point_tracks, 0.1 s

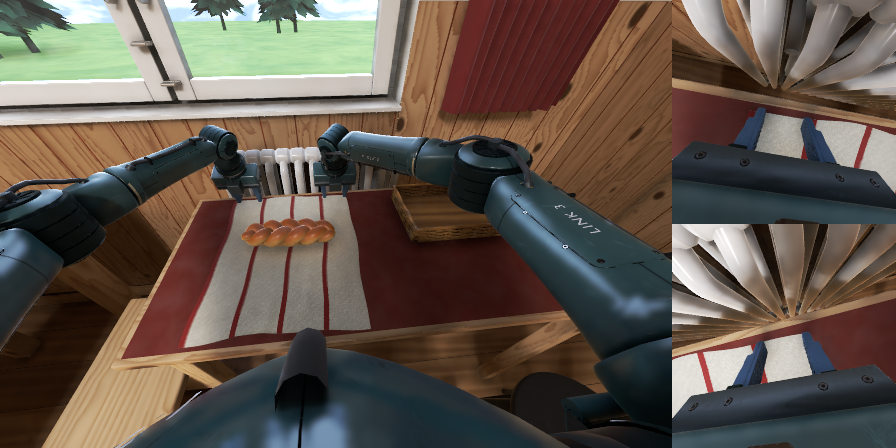R -5 -96 686, -1 40 91, 100 -5 4, 50. L -261 -79 674, -2 47 88, 100 -5 5, 51. Base. Head -6 44. Camera 428, 0 -72 -69
0: (333.7, 167.0, 0.576)
1: (322.0, 192.3, 0.685)
2: (344.8, 191.3, 0.687)
10: (233.1, 169.5, 0.568)
11: (260.1, 196.2, 0.676)
12: (236.1, 197.2, 0.672)
base: (0.000, 0.000, 0.000)
head: (-0.104, 0.768)

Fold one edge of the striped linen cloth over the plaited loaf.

0: (333.7, 168.0, 0.580)
1: (322.1, 193.0, 0.689)
2: (344.8, 191.9, 0.691)
10: (233.6, 170.3, 0.571)
11: (260.4, 196.7, 0.678)
12: (236.6, 197.8, 0.674)
